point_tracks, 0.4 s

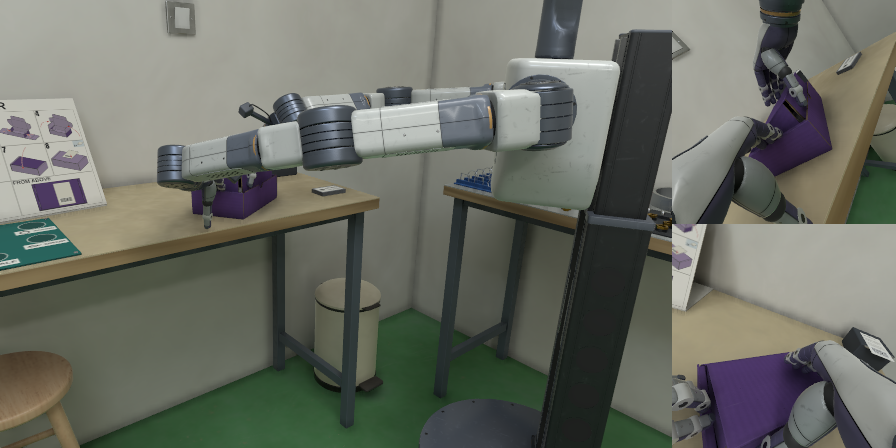R -239 -127 1257, -38 88 28, -51 -45 73, 96, tips 15 -13 122, 21 105 124, 4 106 125, -13 107 121, -28 104 102. L -279 -43 1145, -2 70 72, -7 71 -70, 96, tips 15 12 123, 21 -108 123, 4 -109 124, -13 -107 122, -28 -103 103. Camera 1186, 3 -95 -31
0: (256.1, 127.6, 1.224)
1: (248.6, 181.3, 1.215)
2: (231.7, 163.8, 1.300)
3: (0.015, -0.013, 0.122)
4: (0.021, 0.105, 0.124)
5: (0.004, 0.106, 0.125)
6: (-0.013, 0.107, 0.121)
7: (-0.028, 0.104, 0.102)
10: (204.3, 162.9, 1.059)
11: (206.6, 222.2, 1.104)
12: (218.9, 187.3, 1.185)
13: (0.015, 0.012, 0.123)
14: (0.021, -0.108, 0.123)
15: (0.004, -0.109, 0.124)
16: (-0.013, -0.107, 0.122)
17: (-0.028, -0.103, 0.103)

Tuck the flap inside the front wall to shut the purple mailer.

0: (256.2, 128.5, 1.226)
1: (248.8, 182.1, 1.216)
2: (231.9, 164.7, 1.302)
3: (0.022, -0.009, 0.124)
6: (-0.017, 0.101, 0.123)
7: (-0.029, 0.105, 0.102)
10: (204.6, 173.0, 1.073)
11: (206.9, 232.0, 1.109)
12: (218.8, 201.1, 1.193)
13: (0.014, 0.011, 0.124)
14: (0.021, -0.107, 0.123)
15: (0.005, -0.077, 0.126)
16: (-0.012, -0.107, 0.122)
17: (-0.029, -0.104, 0.103)
